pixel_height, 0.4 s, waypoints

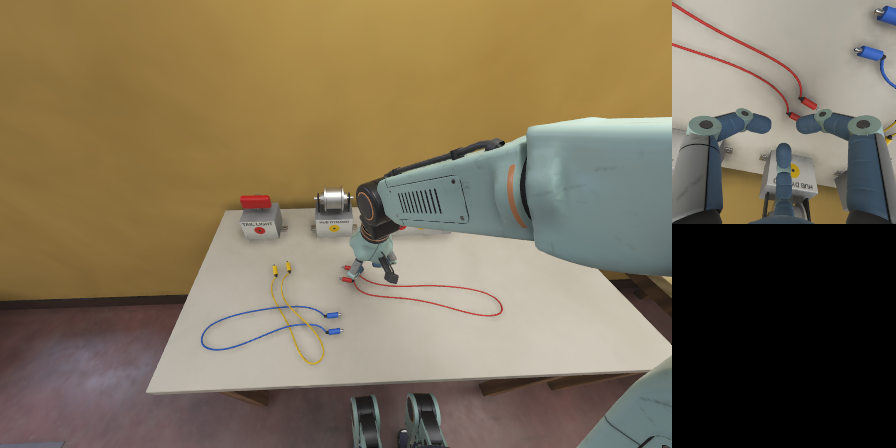R 76 492 326, -2 99 15, -98 -4 17, 31, tips 0 -24 133, 20 11 132, -20 12 132. Base. Head -2 46. Camera 582, 0 73 69, 100 0 0

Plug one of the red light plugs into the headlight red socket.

R348274034504505501501t500500500i501500500m499500500 B500500500 E500499
